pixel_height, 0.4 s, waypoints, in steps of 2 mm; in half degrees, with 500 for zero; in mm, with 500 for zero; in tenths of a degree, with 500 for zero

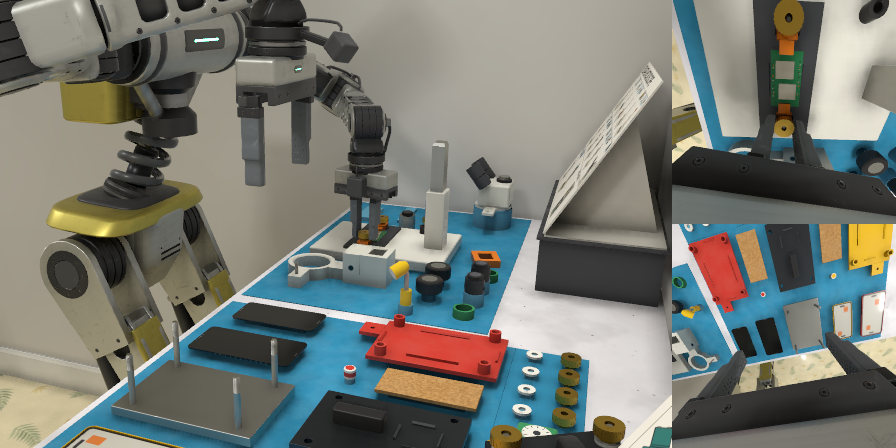R -63 174 796, 0 100 0, -36 0 -93, 110. L 59 414 1293, 0 100 -1, 85 -1 -52, 25. Base. Camera 1211, 0 30 96, 100 -1 0

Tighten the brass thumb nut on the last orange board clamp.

R278163518 L364231399500506500490 B500500500
